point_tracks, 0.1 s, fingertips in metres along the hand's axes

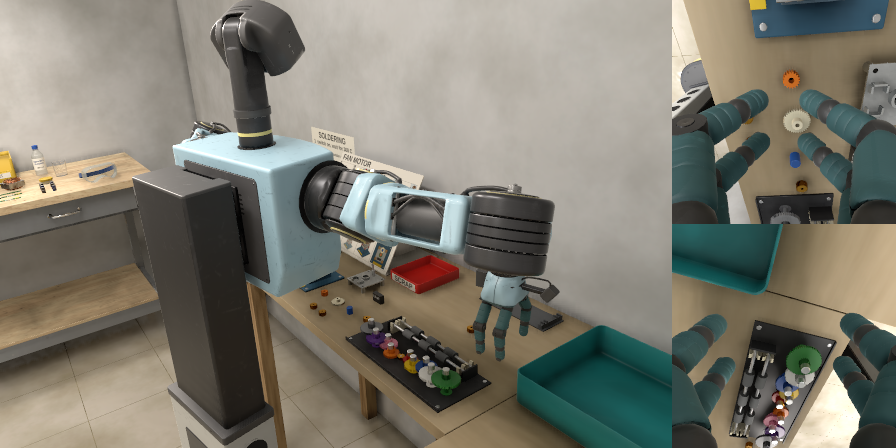R 301 205 1014, 6 94 35, -66 30 -69, 79, tips 19 -48 131, 19 47 131, -19 48 131, -19 -48 131. L -42 112 1482, 8 93 36, 88 -24 40, 21, tips 19 18 131, 19 -19 131, -19 -19 131, -19 19 131. Base. Camera 727, -8 -93 -36
0: (504.6, 276.5, 0.973)
1: (513.4, 324.8, 1.049)
2: (488.8, 348.9, 0.980)
3 thumb: (0.019, -0.048, 0.131)
4 index: (0.019, 0.047, 0.131)
5 middle: (-0.019, 0.048, 0.131)
6 ring: (-0.019, -0.048, 0.131)
10: (314.8, 223.2, 1.439)
11: (326.1, 263.3, 1.491)
12: (312.2, 267.5, 1.474)
13 thumb: (0.019, 0.018, 0.131)
14 index: (0.019, -0.019, 0.131)
15 middle: (-0.019, -0.019, 0.131)
16 ring: (-0.019, 0.019, 0.131)
base: (0.000, 0.000, 0.000)

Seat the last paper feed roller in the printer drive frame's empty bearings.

0: (508.1, 277.2, 0.962)
1: (517.7, 324.7, 1.039)
2: (493.5, 350.5, 0.971)
4 index: (0.019, 0.048, 0.131)
5 middle: (-0.019, 0.047, 0.131)
10: (315.0, 223.2, 1.440)
11: (326.3, 263.3, 1.491)
12: (312.4, 267.5, 1.475)
